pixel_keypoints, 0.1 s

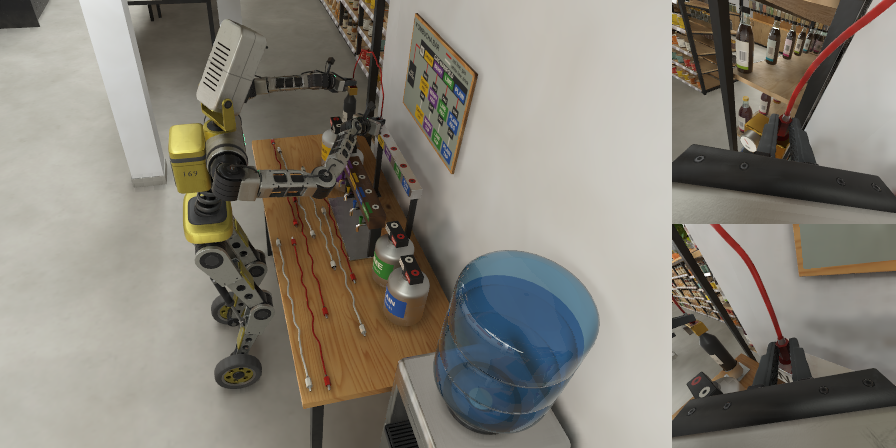R 172 -403 1919, 57 -30 77, 80 43 -43, 16. L 71 -628 2168, 76 -17 63, 60 55 -58, 16. Base. Camera 1321, 4 -74 -67

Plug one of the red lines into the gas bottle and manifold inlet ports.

R527358507540351506544353510 L495291506516295510513293505 B500500500
